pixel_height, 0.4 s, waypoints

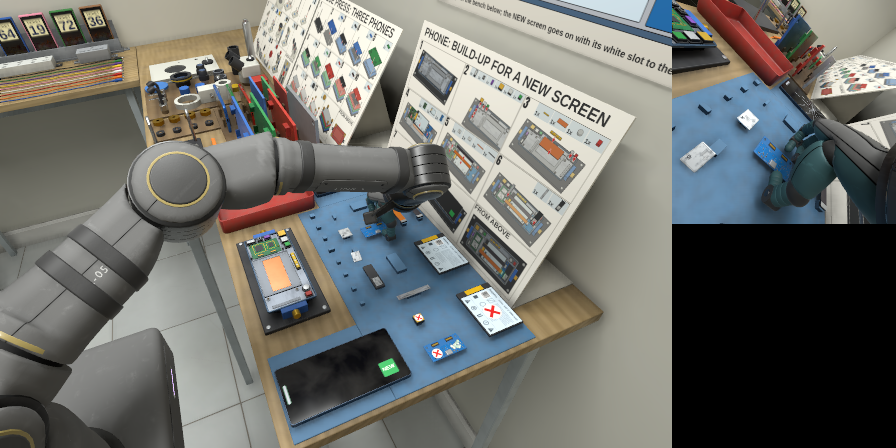R 57 504 551, 1 100 0, -34 0 94, 19, tips 14 17 90, 14 61 91, 5 37 62. Base. Camera 508, -3 66 75, 100 5 0

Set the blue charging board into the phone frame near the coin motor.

R379227004500500500491t500505500i500492500m500500500
